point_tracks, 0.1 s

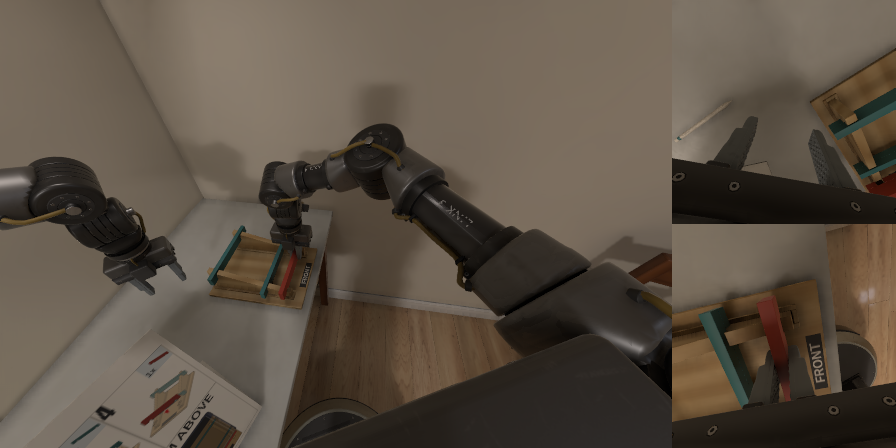R -128 98 717, 0 71 71, 99 10 -10, 11. L -418 144 551, 1 70 71, 83 -40 39, 59. Base. Camera 635, 0 -71 -71
0: (289.6, 227.5, 0.632)
1: (290.3, 252.9, 0.719)
2: (299.8, 254.1, 0.716)
10: (133.9, 251.4, 0.466)
11: (182.8, 273.4, 0.567)
12: (146.6, 289.7, 0.536)
base: (0.000, 0.000, 0.000)

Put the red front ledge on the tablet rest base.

0: (289.6, 228.0, 0.633)
1: (292.0, 253.5, 0.719)
2: (298.0, 254.2, 0.717)
10: (133.8, 251.4, 0.466)
11: (182.7, 273.5, 0.567)
12: (146.6, 289.7, 0.536)
